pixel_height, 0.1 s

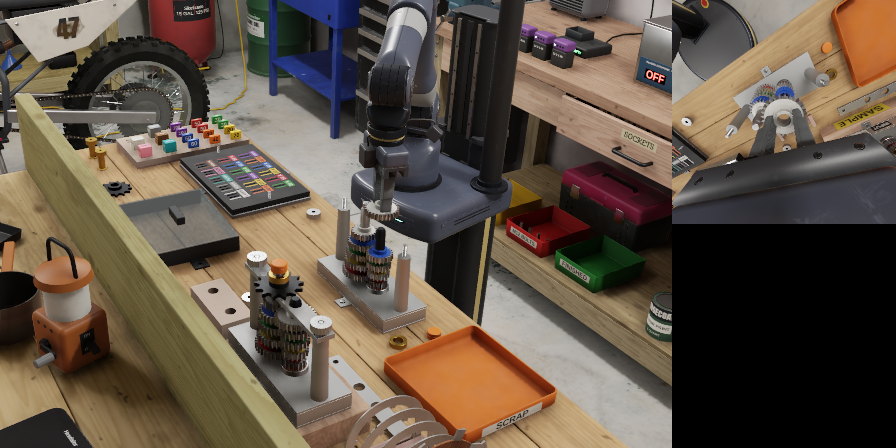R 106 737 1409, -1 100 0, 31 1 -95, 26. Base. Camera 959, 1 49 87, 100 -3 0

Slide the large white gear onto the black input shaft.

R381210203500500500474 B500500500
